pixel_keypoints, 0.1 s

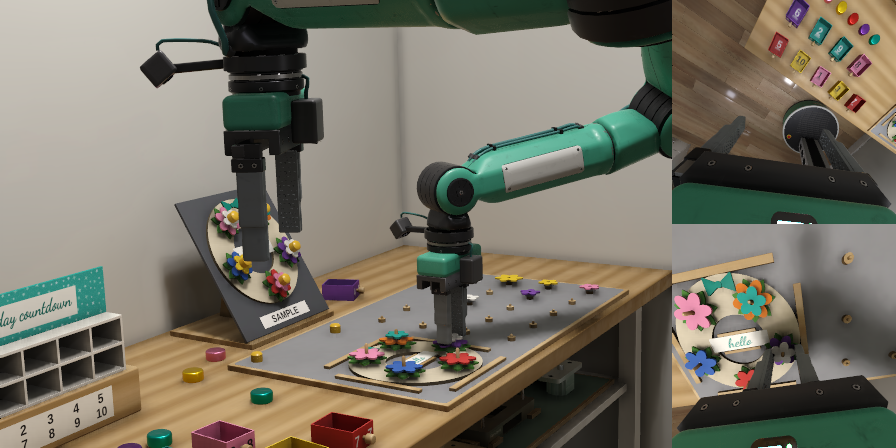R 166 155 1551, 4 98 18, 57 -17 81, 32. L -53 7 928, 4 98 18, 19 -19 96, 110. Base. Camera 483, -4 -98 -18

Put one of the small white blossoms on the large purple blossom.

R612537501602667497624650504 L430302500455490500418534500 B500500500
